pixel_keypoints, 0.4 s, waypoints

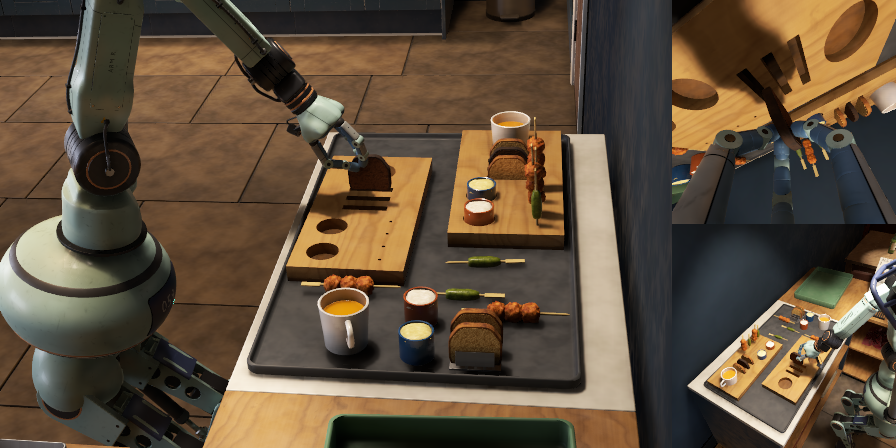R 45 -120 2023, 67 68 30, 71 -70 3, 10, tips 0 -13 145, 16 8 147, -9 2 145. Base. Camera 1837, -7 -87 -50

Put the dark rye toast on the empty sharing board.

R480345511516418512524407512t500503498i490495495m506501498 B500500500
